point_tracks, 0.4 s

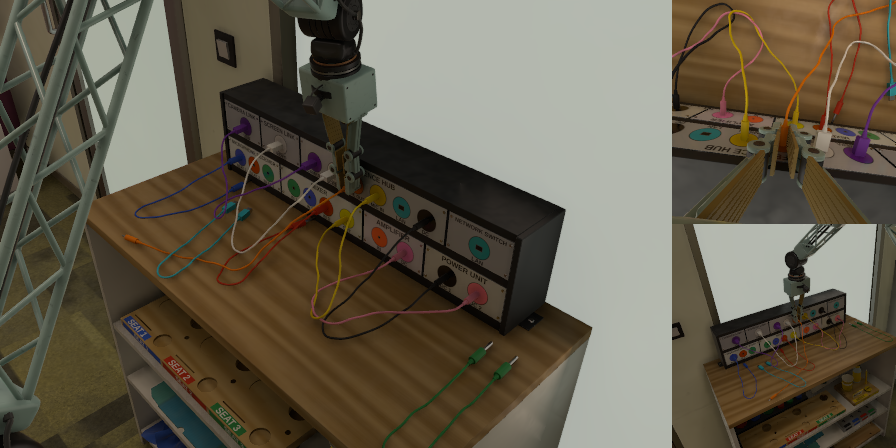R 24 -88 1294, 10 78 62, -68 -40 61, 11. Base. Camera 817, 0 -83 -56
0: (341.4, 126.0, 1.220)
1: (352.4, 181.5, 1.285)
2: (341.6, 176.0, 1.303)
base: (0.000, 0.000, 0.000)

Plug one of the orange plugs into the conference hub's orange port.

0: (342.1, 126.3, 1.219)
1: (354.6, 182.9, 1.281)
2: (339.9, 175.2, 1.306)
